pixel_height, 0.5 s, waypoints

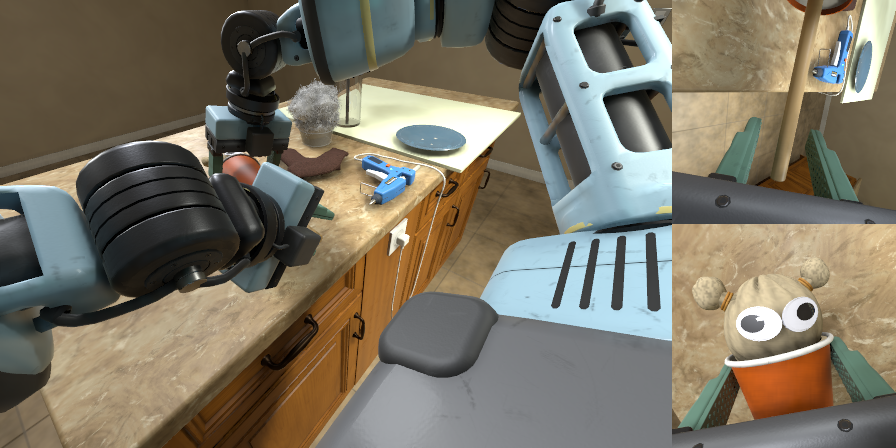R -154 245 425, -28 96 2, 78 21 59, 79. L -27 234 286, 37 61 70, 46 -77 44, 42. Camera 363, 0 61 79, 100 0 0

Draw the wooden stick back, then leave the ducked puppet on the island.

R244183118501499500497 L301230147500500500508
